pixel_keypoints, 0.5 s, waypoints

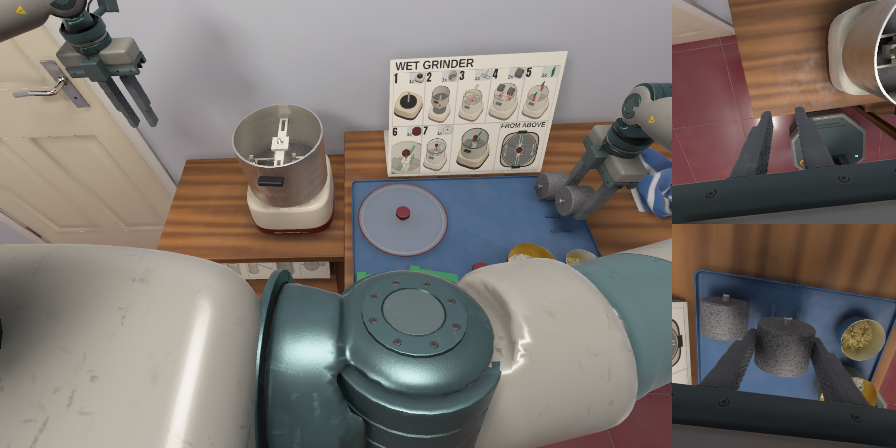R 544 -53 792, 6 55 83, -1 84 -55, 69. L -418 -226 756, 6 55 83, 100 -3 -6, 30. Base. Camera 767, -6 -55 -83

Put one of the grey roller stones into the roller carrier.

R677351462653396464662436469 L274267501 B500500500
